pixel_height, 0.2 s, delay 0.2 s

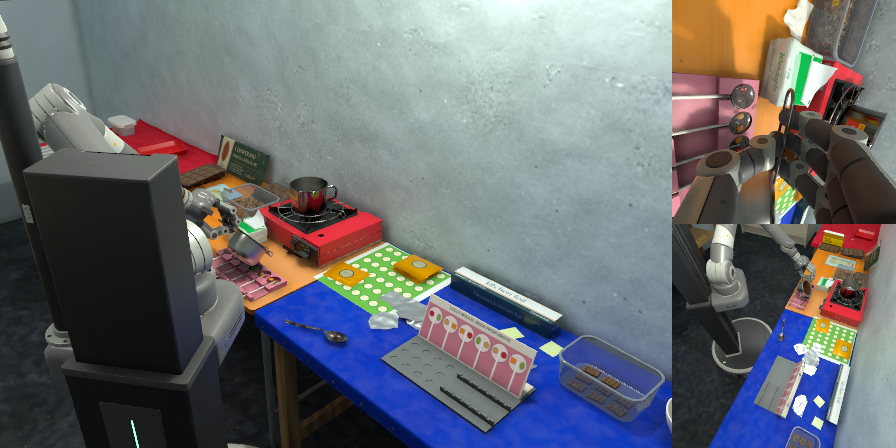R -330 797 1532, 55 69 48, 42 -72 55, 0, tips 0 -9 175, 30 3 177, 0 9 179, -30 -4 174. Base. Camera 917, 0 46 89, 100 1 0

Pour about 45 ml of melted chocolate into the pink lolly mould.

R226225120506500491500t500519490i500492496m500486494r500499499 B500500500
